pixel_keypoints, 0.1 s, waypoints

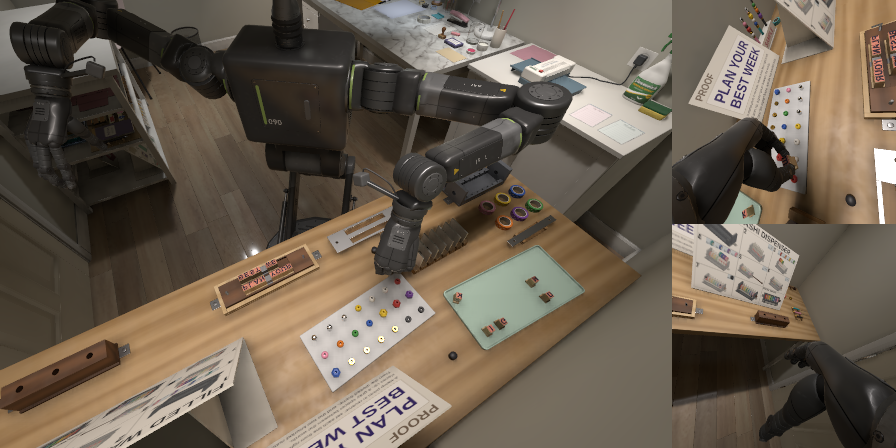R -547 -132 657, 0 59 81, -15 80 -58, 96, tips 15 -12 123, 21 106 124, 4 106 125, -13 107 122, -28 104 102. L 108 87 664, 6 44 89, 35 -85 39, 2, tips 15 -35 124, 16 -60 125, 7 -45 63, -10 -42 56, -22 -42 51. Base. Camera 694, 0 -59 -81

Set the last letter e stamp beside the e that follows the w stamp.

R208337500267383500233437500t500500500i500500500r500500500 L495501535496538521496547522t501488496i502511497m500500500r500501501l501500500 B500500500
